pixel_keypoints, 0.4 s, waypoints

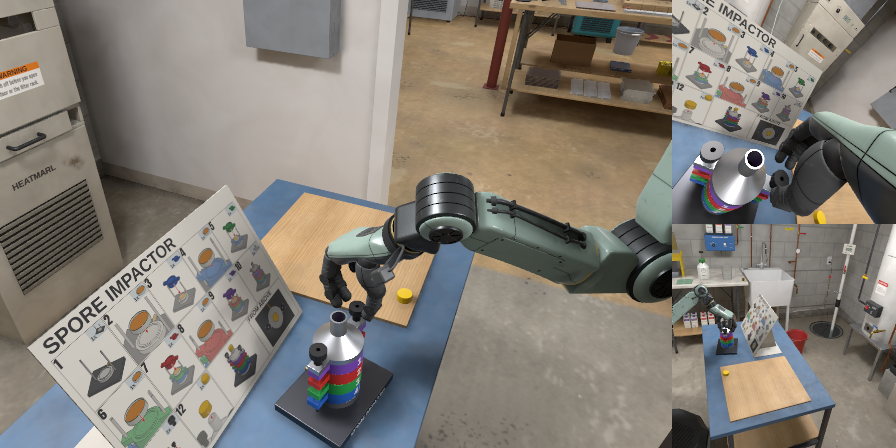R 26 126 788, -3 82 57, -71 -42 57, 34, tips 15 27 149, 31 79 150, 8 80 149, -13 49 80. Base. Camera 1520, 3 -82 -57

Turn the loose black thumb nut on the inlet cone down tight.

R524545465530649470507624467t506506499i500501500m500500500r500500500 B500500500
